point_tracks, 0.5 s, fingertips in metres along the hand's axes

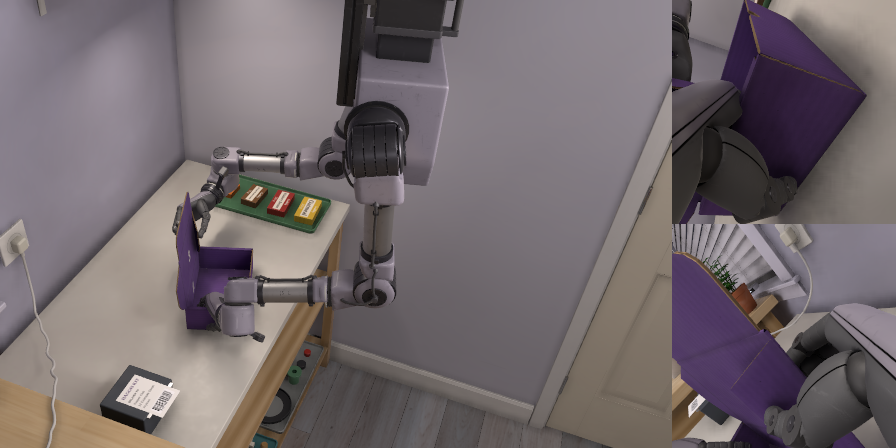R -369 27 1842, 20 82 -54, -97 10 -22, 17, tips 14 32 122, 22 63 123, 5 64 124, -13 67 121, -32 64 109. L -314 255 1795, -56 56 62, -2 73 -68, 3, tips 11 -39 122, 21 -57 124, 5 -58 123, -12 -59 121, -31 -62 109. Base. Camera 1380, 7 -77 -64
0: (188.6, 196.7, 1.907)
1: (200.1, 232.8, 1.846)
2: (185.7, 234.2, 1.838)
3 thumb: (0.014, 0.032, 0.122)
4 index: (0.022, 0.063, 0.123)
5 middle: (0.005, 0.064, 0.124)
6 ring: (-0.013, 0.067, 0.121)
7 little: (-0.032, 0.064, 0.109)
10: (233.0, 300.3, 1.721)
11: (210.2, 327.5, 1.787)
12: (211.5, 319.8, 1.803)
13 thumb: (0.011, -0.039, 0.122)
14 index: (0.021, -0.057, 0.124)
15 middle: (0.005, -0.058, 0.123)
16 ring: (-0.012, -0.059, 0.121)
17 little: (-0.031, -0.062, 0.109)
base: (0.000, 0.000, 0.000)

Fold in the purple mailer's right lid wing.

0: (192.5, 191.8, 1.917)
1: (211.0, 227.8, 1.864)
2: (182.9, 230.6, 1.848)
3 thumb: (0.016, 0.008, 0.124)
4 index: (0.023, 0.076, 0.125)
5 middle: (0.005, 0.077, 0.125)
6 ring: (-0.014, 0.077, 0.121)
7 little: (-0.034, 0.078, 0.110)
10: (234.3, 303.4, 1.732)
11: (212.3, 330.2, 1.799)
12: (213.4, 323.7, 1.813)
13 thumb: (0.015, -0.050, 0.118)
14 index: (0.021, -0.050, 0.122)
15 middle: (0.005, -0.056, 0.123)
16 ring: (-0.012, -0.058, 0.121)
17 little: (-0.031, -0.060, 0.109)
